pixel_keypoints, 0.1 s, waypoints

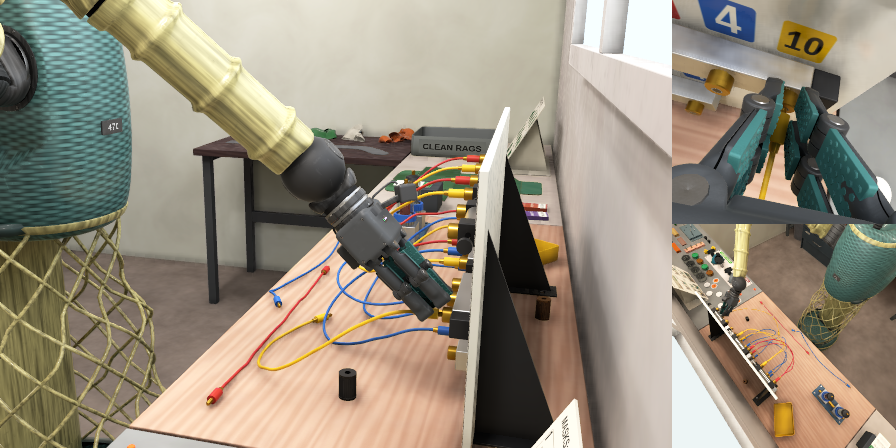R 124 98 914, 67 74 1, -27 26 -93, 13. Camera 527, 0 -96 -27

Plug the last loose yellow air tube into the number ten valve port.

R543512496606606489604614502
